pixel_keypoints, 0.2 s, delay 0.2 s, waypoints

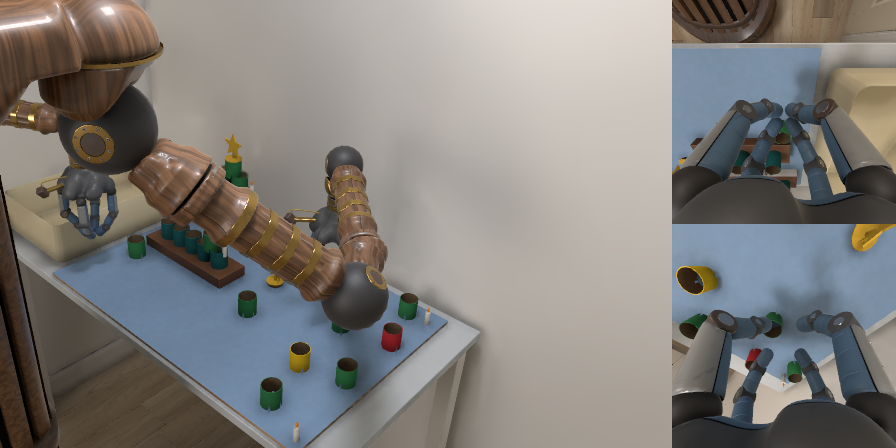R -4 117 1537, -7 86 50, 68 -32 65, 56, tips 0 -38 179, 37 0 179, 0 38 179, -37 -1 179. L -610 13 1649, -7 86 50, -99 -1 -11, 13, tips 0 16 179, 16 0 178, 0 -16 179, -16 0 179. Base. Camera 1021, 7 -86 -50

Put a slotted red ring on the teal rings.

R537540481517614484546598480t500500501i500500500m500500500r501500500 L251443500252506500262506500t500500500i500500500m500500500r500500500 B500500500
